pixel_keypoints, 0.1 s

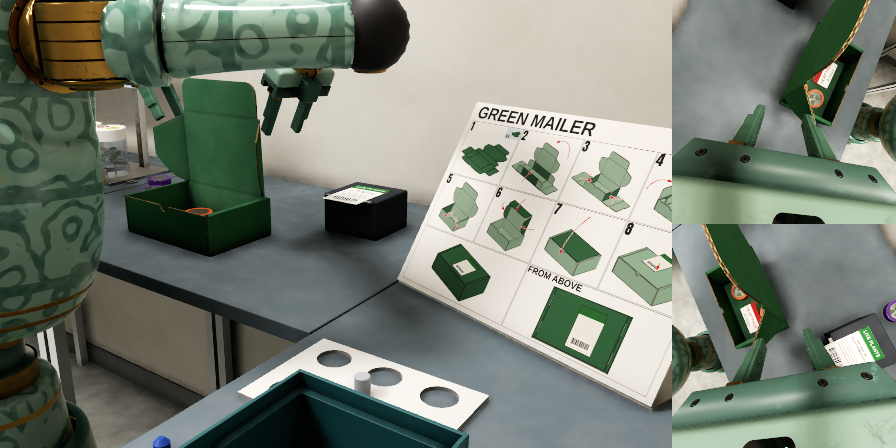R -94 -172 1148, -33 73 60, 77 -16 61, 52. L -341 -227 1335, 43 90 3, -41 23 -88, 52. Base. Camera 392, -1 -95 -30

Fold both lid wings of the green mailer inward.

R478266511437356501465350509 L314254515322334510349330504
